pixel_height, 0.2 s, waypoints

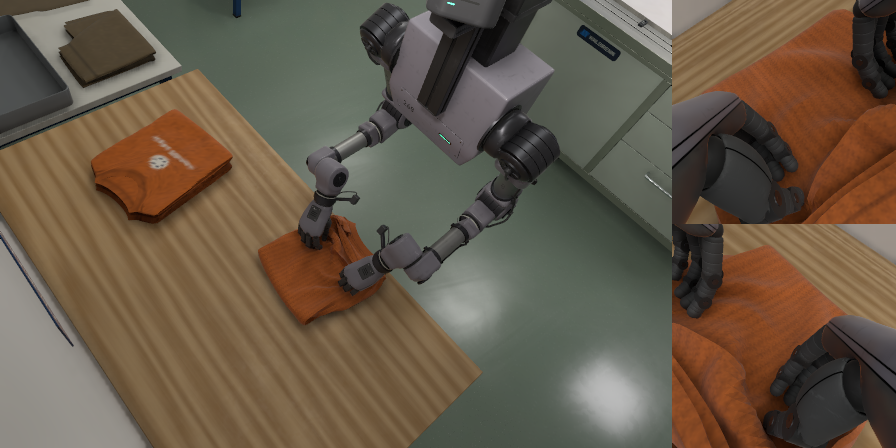R 172 1337 787, 22 97 -3, -55 10 -83, 13, tips 15 32 125, 22 61 125, 5 61 125, -12 61 121, -31 62 110. L 262 1336 678, 0 97 23, 89 -11 44, 14, tips 15 -32 124, 22 -61 126, 5 -61 125, -12 -62 122, -31 -63 109. Base. Camera 1362, 14 84 53, 99 -16 0

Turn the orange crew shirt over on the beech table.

R320240024500500500512t500493500i501507500m500511501r499510501l498507500 L351275026500500500512t500507500i501493499m500491500r499491499l498493500 B500500500
